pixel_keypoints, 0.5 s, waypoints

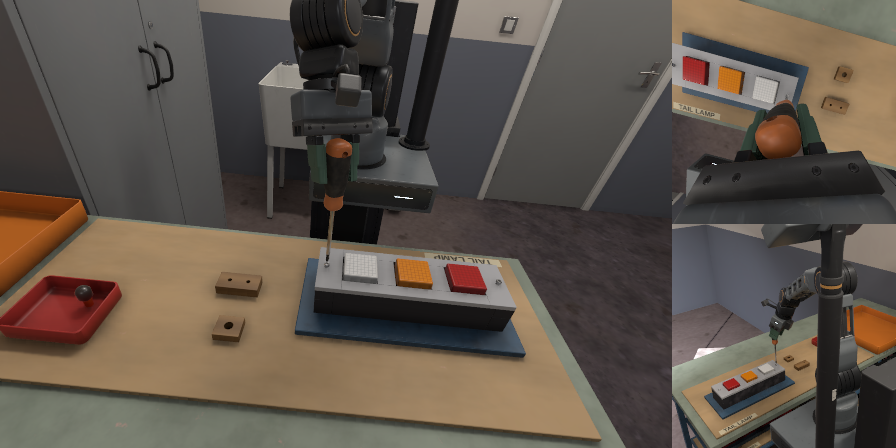R -3 -71 465, 4 97 25, -93 13 -35, 33. Base. Camera 461, 8 -81 -58

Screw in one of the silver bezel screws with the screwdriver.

R462292416493421486491430491 B500500500
